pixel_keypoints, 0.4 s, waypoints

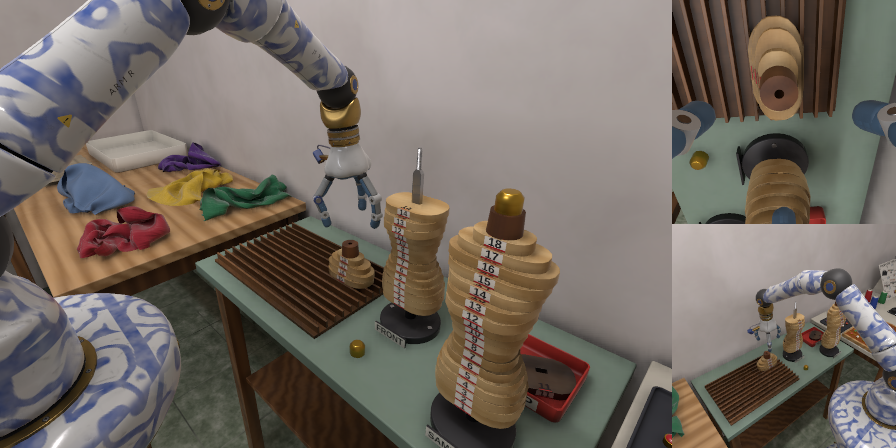R 37 -18 797, 14 91 40, 97 -20 11, 97, tips 0 -57 146, 49 28 147, -49 28 147. Base. Camera 1275, -4 -90 -44

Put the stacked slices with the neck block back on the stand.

R508427550487520523533493580t500500500i500500500m500501500 B500500500
